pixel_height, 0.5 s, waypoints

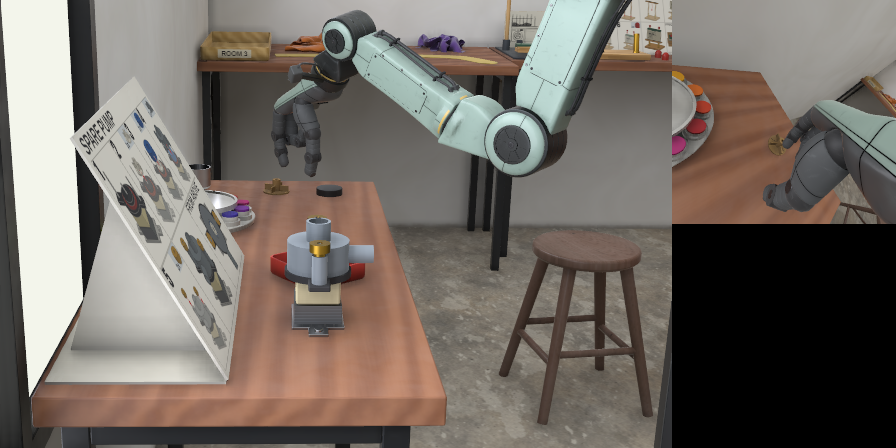R -61 395 1728, 0 100 0, -58 1 81, 41, tips 20 14 148, 20 97 150, 8 52 90, -13 48 79. Base. Camera 466, 1 28 96, 100 -2 0

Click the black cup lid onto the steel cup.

R329173037500482501501t500500500m500500499 B500500500
